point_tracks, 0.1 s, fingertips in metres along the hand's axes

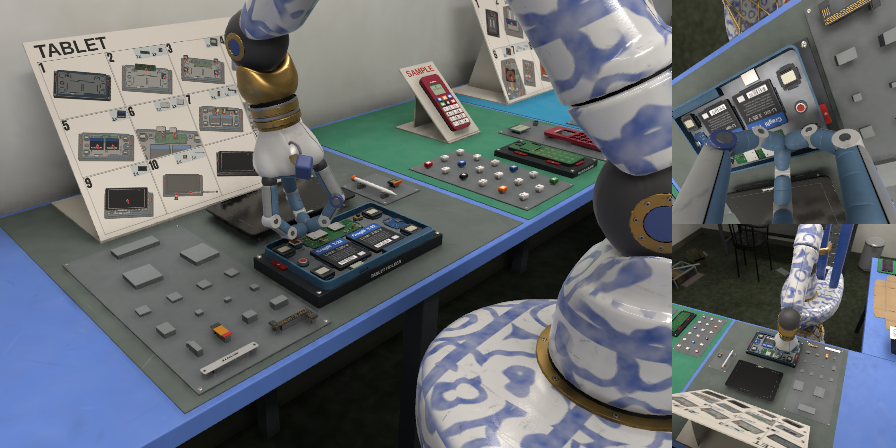R -38 10 814, 21 89 40, -96 11 27, 2, tips 0 -8 132, 9 5 133, -8 3 133. Base. Camera 419, -1 -89 -45
0: (283.9, 145.0, 0.766)
1: (314.0, 229.6, 0.811)
2: (298.6, 231.3, 0.817)
3 thumb: (0.000, -0.008, 0.132)
4 index: (0.009, 0.005, 0.133)
5 middle: (-0.008, 0.003, 0.133)
base: (0.000, 0.000, 0.000)

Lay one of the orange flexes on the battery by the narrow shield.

0: (263.9, 140.7, 0.768)
1: (291.8, 226.0, 0.814)
2: (277.7, 227.1, 0.819)
3 thumb: (0.000, -0.007, 0.131)
4 index: (0.005, 0.003, 0.130)
5 middle: (-0.004, 0.002, 0.131)
